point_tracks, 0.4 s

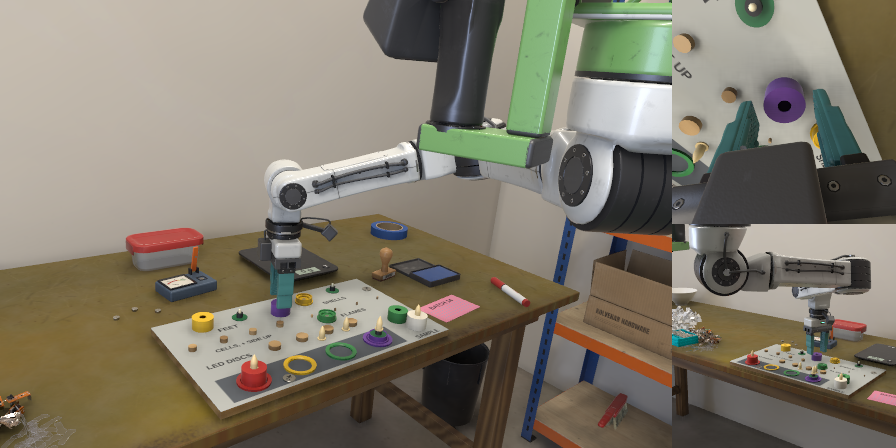R -107 138 1035, -7 95 29, -30 -30 90, 51. Camera 1234, 7 -95 -29
0: (282.6, 235.4, 1.000)
1: (283.9, 302.0, 1.003)
2: (276.2, 286.5, 1.068)

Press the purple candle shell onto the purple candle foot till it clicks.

0: (282.4, 243.3, 1.005)
1: (283.5, 309.5, 1.008)
2: (275.9, 293.6, 1.072)
